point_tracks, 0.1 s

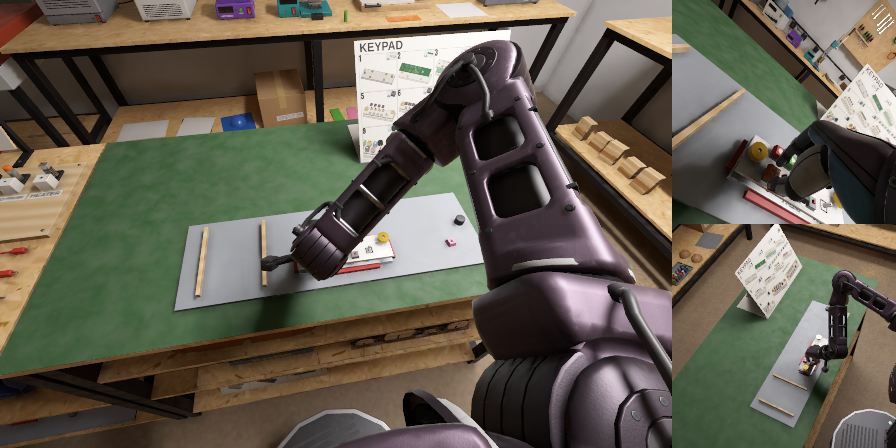R -36 58 591, 0 58 82, -3 -82 58, 8, tips 12 23 105, 14 50 106, 6 38 53, -8 36 47, -18 35 43. Base. Head -24 52. Camera 558, 0 -62 -78
0: (313.1, 216.0, 0.493)
1: (316.8, 258.1, 0.583)
2: (316.9, 245.8, 0.599)
3: (0.012, 0.023, 0.105)
4: (0.014, 0.050, 0.106)
5: (0.006, 0.038, 0.053)
6: (-0.008, 0.036, 0.047)
7: (-0.018, 0.035, 0.043)
base: (0.000, 0.000, 0.000)
head: (-0.412, 0.900)

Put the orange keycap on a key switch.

0: (313.2, 213.0, 0.487)
1: (317.0, 258.6, 0.574)
2: (317.0, 241.3, 0.597)
3: (0.013, 0.017, 0.104)
4: (0.013, 0.060, 0.105)
5: (0.006, 0.037, 0.057)
6: (-0.008, 0.034, 0.052)
7: (-0.018, 0.034, 0.046)
head: (-0.410, 0.901)
